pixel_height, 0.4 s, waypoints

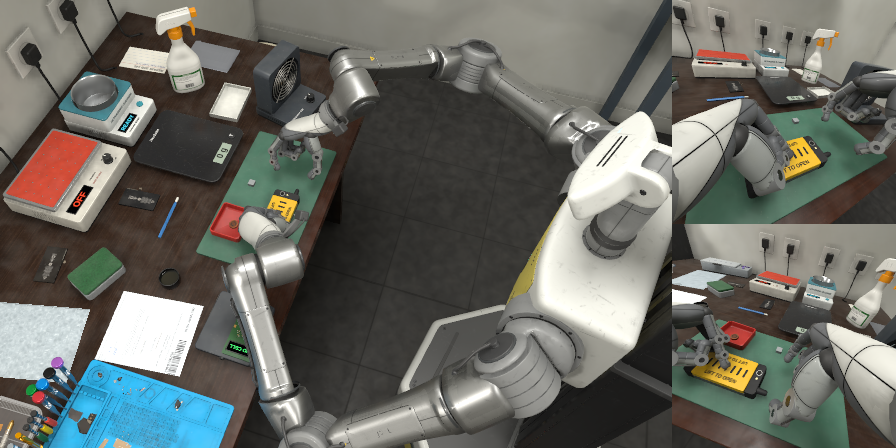R -78 1049 795, -13 91 -38, -95 0 32, 41, tips 12 11 130, 17 90 131, 7 47 80, -11 44 71. L -115 1072 693, 31 71 63, 89 1 -45, 0, tips 23 -48 87, 19 -50 134, 6 -47 80, -11 -44 71. Camera 1109, 1 85 53, 100 -1 0

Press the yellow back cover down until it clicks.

R293170060500500500500t500500500i500500500m500500499r500500500 L276218022499500500500t500500500i499496501m500500500r500500501
